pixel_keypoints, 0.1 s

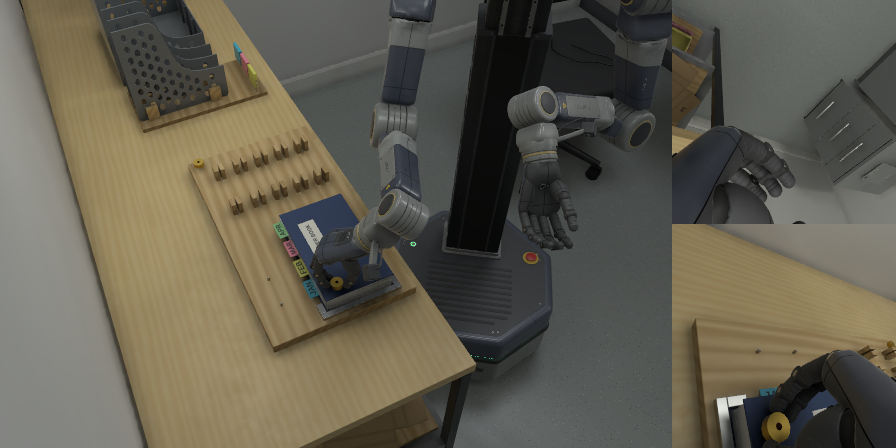R 3 109 1234, 3 65 76, -96 -18 20, 22, tips 15 29 124, 24 66 125, 7 65 125, -9 41 58, -22 41 52. L 401 17 1115, 16 73 -66, 3 -68 -74, 30, tips 15 -24 124, 21 -69 126, 4 -69 125, -13 -70 122, -28 -72 109. Base. Camera 1843, -3 -66 -75

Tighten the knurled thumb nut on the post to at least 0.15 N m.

R498525500512588500489580501t500499499i500503499m500504500r500501499l501500500 L703441500733496498724528502t500500500i500500500m500500500r500500500l500500500 B500500500
